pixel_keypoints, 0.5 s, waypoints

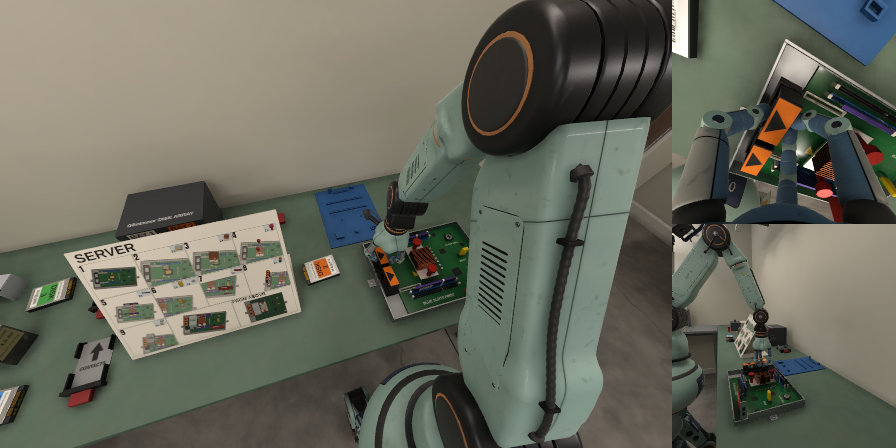R 140 96 736, -5 60 80, 97 -16 18, 16, tips 0 -24 146, 7 10 142, -4 11 141. Base. Camera 695, 0 -61 -79

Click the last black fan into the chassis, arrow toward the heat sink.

R555512501537550499555544503t500490501i512506503m485507503 B500500500
